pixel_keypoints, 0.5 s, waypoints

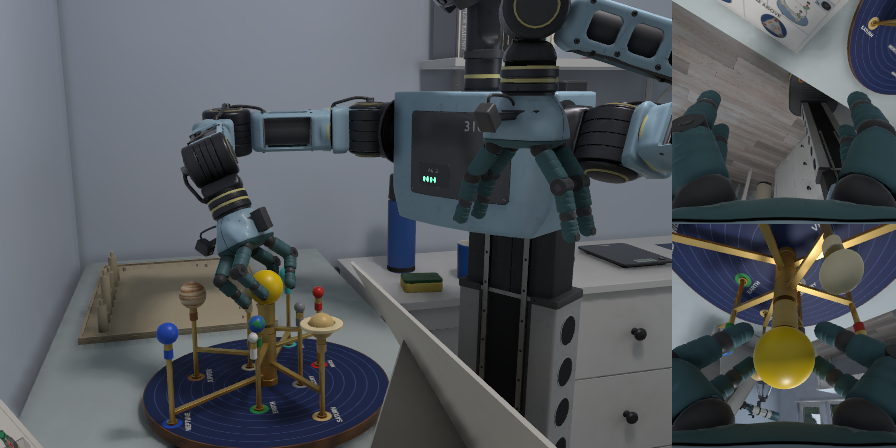R -94 108 929, 41 91 -8, 51 -16 85, 49, tips 19 -32 116, 19 33 116, -19 32 116, -19 -32 116. L 205 -7 712, 1 98 21, -70 -14 70, 112, tips 19 66 131, 19 -66 131, -19 -66 131, -19 66 131. Base. Camera 448, 0 -98 -21

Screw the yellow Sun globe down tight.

R423488471427620502433600507t500500500i500500500m500500500r500499500 L689325500 B500500500
